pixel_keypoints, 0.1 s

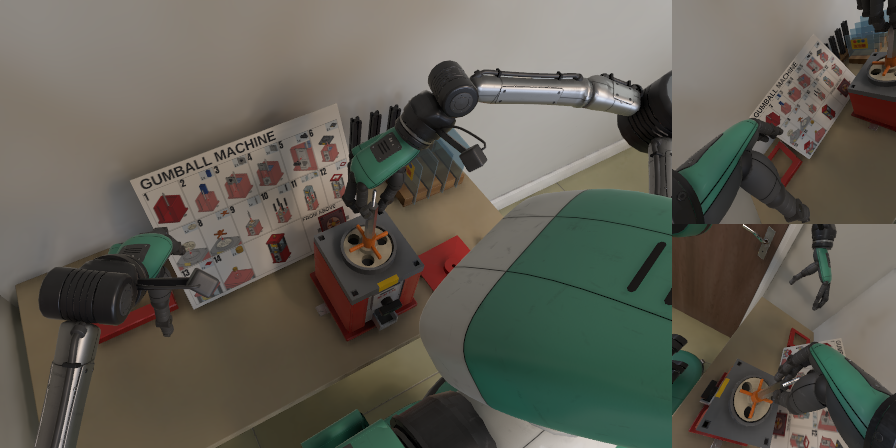R 61 -27 762, -1 57 82, -93 29 -21, 11, tips 14 34 125, 23 59 126, 7 62 126, -10 40 66, -22 39 59. L -232 89 671, -1 56 83, 9 83 -55, 96, tips 15 16 121, 21 -108 123, 4 -110 123, -13 -111 119, -28 -108 100. Base. Camera 925, 1 -56 -83

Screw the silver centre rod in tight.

R544398501545473497530473505t500500500i500493499m500498499r500500499l501500499 L309526500t500500500i500496497m500500500r500500500l500500500 B500500500
